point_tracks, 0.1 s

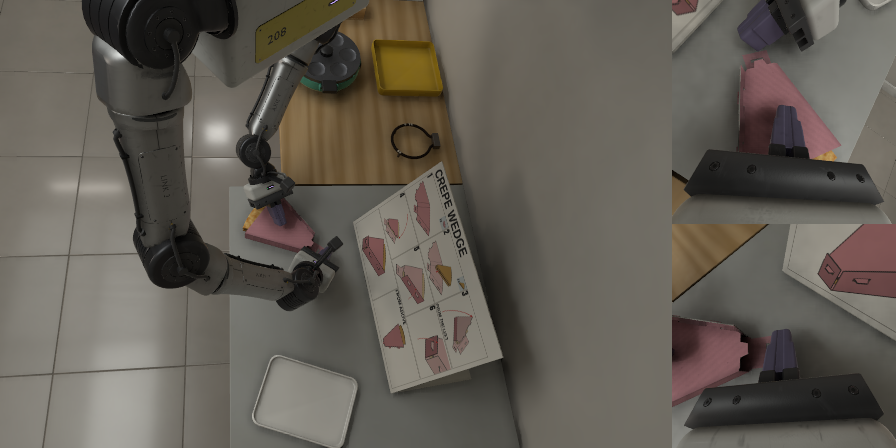R -25 76 1271, 34 -36 87, 85 52 -12, 0. L -135 -11 1269, 31 89 33, -84 42 -34, 0. Base. Camera 1190, 14 -43 -89
0: (304.8, 277.4, 1.167)
1: (320.7, 252.7, 1.272)
2: (327.9, 257.1, 1.270)
10: (260.4, 171.5, 1.229)
11: (274.5, 220.0, 1.266)
12: (281.9, 216.5, 1.273)
base: (0.000, 0.000, 0.000)

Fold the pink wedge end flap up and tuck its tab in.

0: (303.8, 276.6, 1.167)
1: (319.7, 251.9, 1.273)
2: (327.0, 256.4, 1.270)
10: (260.7, 172.0, 1.232)
11: (274.7, 220.3, 1.269)
12: (282.1, 216.8, 1.276)
